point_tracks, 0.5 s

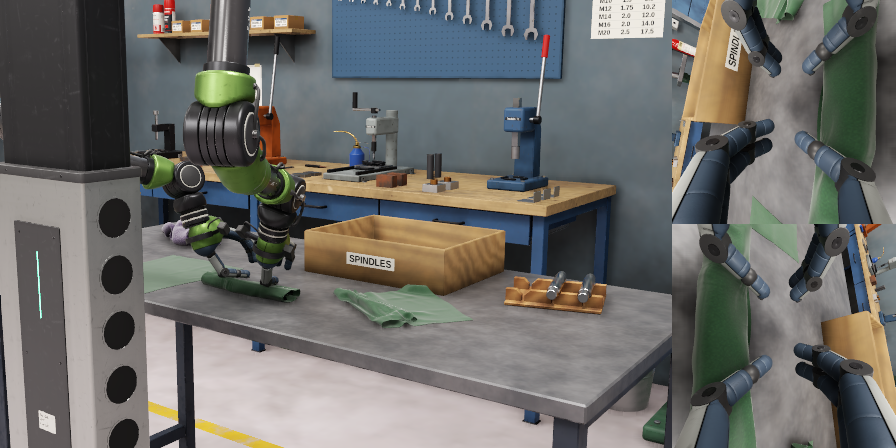R -123 100 1809, 5 48 87, 41 -81 42, 24, tips 0 -22 146, 12 19 146, -12 19 147. L -194 90 1863, 73 57 38, -42 81 -42, 23, tips 0 20 146, 12 -19 147, -12 -20 146. Base. Camera 458, 0 -99 -17
0: (271.1, 243.9, 1.704)
1: (273.1, 278.2, 1.799)
2: (282.1, 261.3, 1.818)
3: (0.000, -0.022, 0.146)
4: (0.012, 0.019, 0.146)
5: (-0.012, 0.019, 0.147)
10: (204.2, 232.9, 1.818)
11: (242.5, 271.7, 1.855)
12: (251.4, 255.7, 1.872)
13: (0.000, 0.020, 0.146)
14: (0.012, -0.019, 0.147)
15: (-0.012, -0.020, 0.146)
base: (0.000, 0.000, 0.000)

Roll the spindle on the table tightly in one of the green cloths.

0: (272.8, 245.6, 1.709)
1: (274.5, 280.2, 1.804)
2: (284.3, 261.6, 1.824)
3: (0.000, -0.025, 0.147)
4: (0.012, 0.020, 0.146)
10: (205.5, 235.1, 1.823)
11: (243.3, 274.6, 1.859)
12: (253.4, 256.0, 1.879)
13: (0.000, 0.026, 0.147)
